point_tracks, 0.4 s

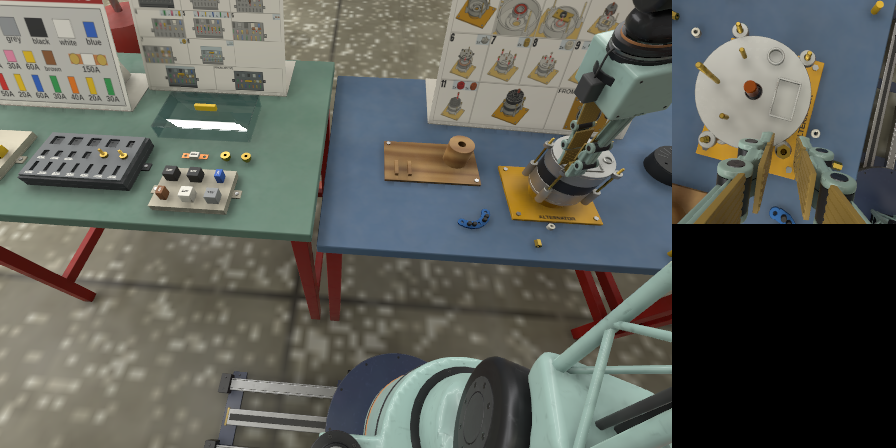R 499 -133 632, 23 51 83, 5 85 -53, 24. Base. Camera 1443, 0 -53 -85
0: (602.4, 113.3, 0.532)
1: (568.6, 152.2, 0.644)
2: (578.5, 167.5, 0.620)
base: (0.000, 0.000, 0.000)

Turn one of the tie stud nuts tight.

0: (619.6, 111.7, 0.531)
1: (569.1, 152.5, 0.645)
2: (580.1, 167.6, 0.622)
